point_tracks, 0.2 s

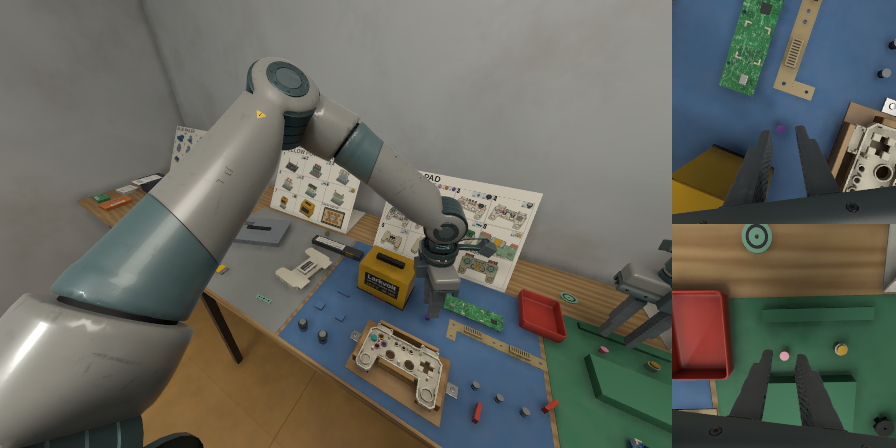R 623 245 494, 0 83 56, 75 37 -54, 28. L 236 205 557, 15 82 55, -7 57 -82, 29. Base. Camera 545, 0 -83 -56
0: (662.2, 299.3, 0.427)
1: (602.2, 327.0, 0.507)
2: (633.4, 341.0, 0.481)
10: (434.8, 271.5, 0.491)
11: (432.8, 314.2, 0.537)
12: (427.3, 297.0, 0.578)
base: (0.000, 0.000, 0.000)

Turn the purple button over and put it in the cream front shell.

0: (663.0, 299.6, 0.426)
1: (602.7, 327.4, 0.507)
2: (634.0, 341.3, 0.481)
10: (440.8, 269.1, 0.492)
11: (429.8, 311.9, 0.540)
12: (428.2, 295.5, 0.579)
